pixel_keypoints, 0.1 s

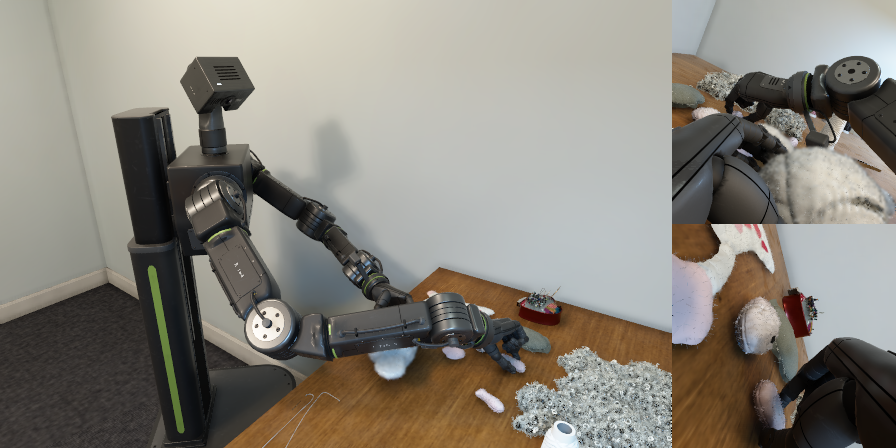R 328 254 790, 57 81 13, 55 -49 68, 10, tips 12 23 105, 12 55 106, 5 37 63, -8 34 56, -18 33 50. L 117 202 845, -19 62 -76, -96 6 28, 70, tips 13 2 104, 18 -81 105, 3 -81 105, -10 -74 102, -23 -76 91. Camera 537, -1 -93 -35

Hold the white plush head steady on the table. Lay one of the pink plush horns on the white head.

R640627502673708506677697498t501505500i501495500m500500500r500500500l500500500 L562585500539650498576650502t500488501i499507501m500503500r500500500
